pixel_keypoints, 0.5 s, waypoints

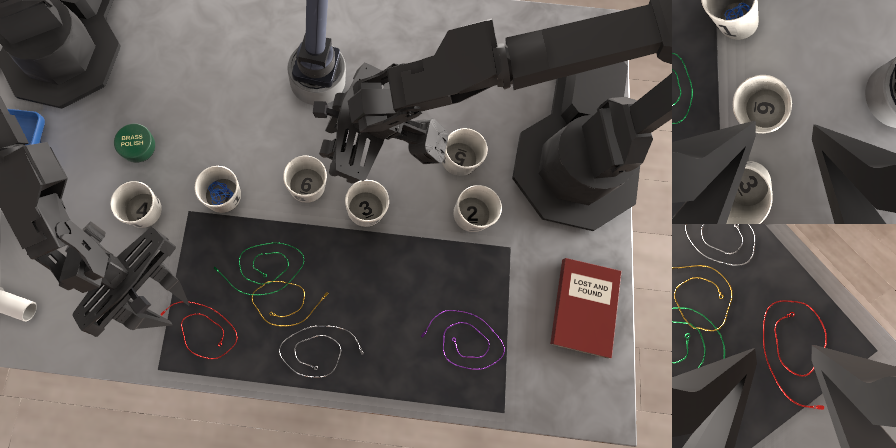R -232 121 730, 44 51 74, -64 76 -14, 34. L -8 -117 731, -40 12 91, 24 -94 24, 35. Camera 831, -1 -24 -97

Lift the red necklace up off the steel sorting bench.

R304657497361671521333703522 L532336500498350500489402500
